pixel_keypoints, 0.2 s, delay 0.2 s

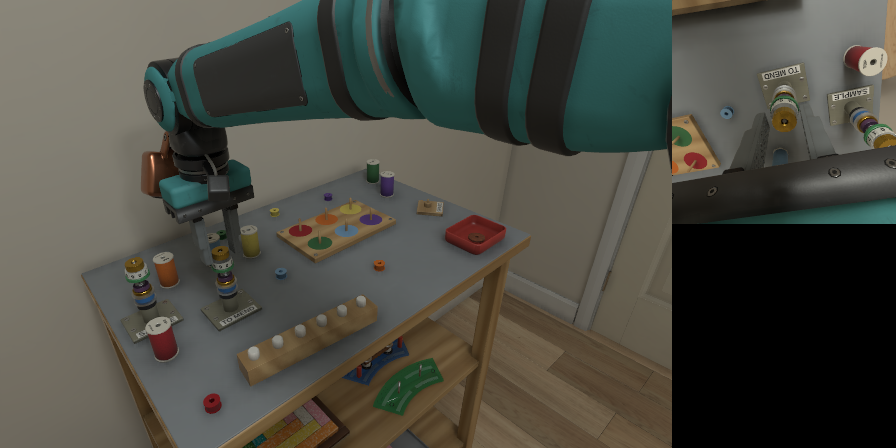R -169 37 631, 4 87 49, -76 34 -55, 34. Camera 456, -3 -87 -50

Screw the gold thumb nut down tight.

R369423499387521513381552486
